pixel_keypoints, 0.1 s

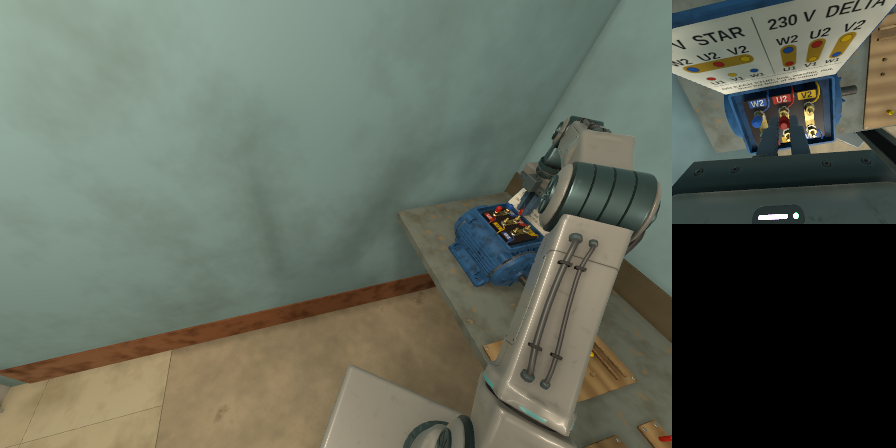R 536 -43 743, 0 69 72, 15 72 -68, 13. Base. Camera 750, 0 -69 -73

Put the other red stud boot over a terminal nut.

R710426506684474499688482511 B500500500
